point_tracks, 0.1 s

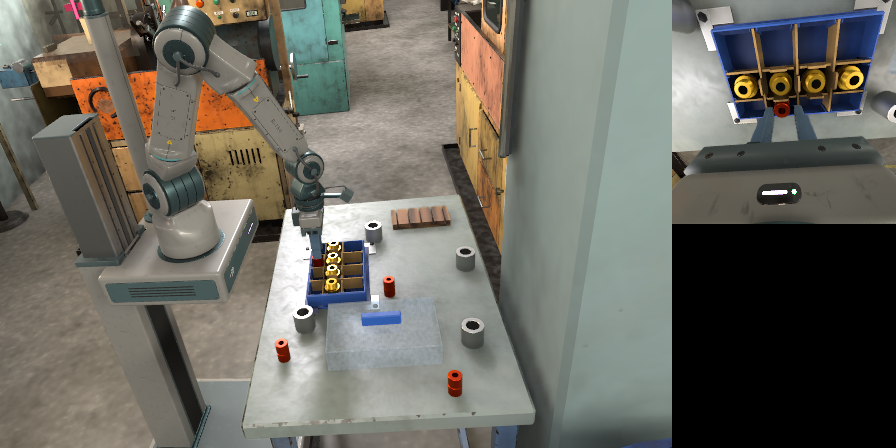R -45 60 1307, 11 85 52, -2 52 -85, 29. Base. Camera 796, -11 -85 -52
0: (309.6, 204.8, 1.246)
1: (316.9, 242.6, 1.328)
2: (315.9, 254.0, 1.287)
base: (0.000, 0.000, 0.000)

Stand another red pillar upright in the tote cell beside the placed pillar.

0: (323.4, 203.5, 1.218)
1: (329.9, 242.1, 1.301)
2: (329.3, 253.8, 1.260)
